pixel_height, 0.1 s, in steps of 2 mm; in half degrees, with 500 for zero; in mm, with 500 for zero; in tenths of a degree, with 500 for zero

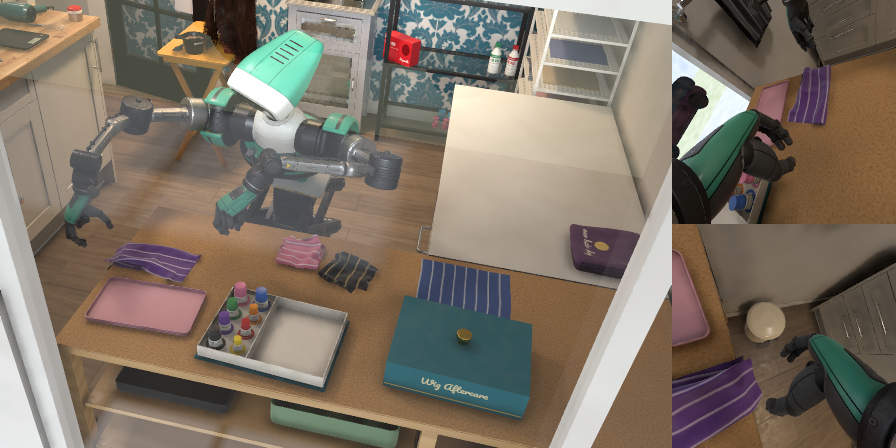R -588 1128 1437, 38 90 19, -80 43 -41, 68, tips 15 5 124, 24 88 125, 6 88 125, -10 40 66, -22 39 59. L -209 1059 1405, 0 100 0, 90 0 43, 17, tips 15 -31 124, 24 -63 125, 7 -62 125, -10 -41 66, -21 -39 59. Base. Camera 1993, 4 59 81, 100 -7 0

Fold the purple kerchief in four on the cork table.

R093233432500498501499t500500500i500500500m500500500r500500500l501500500 L230227467500500500499t500500500i500500500r500500500l500500500 B501513491
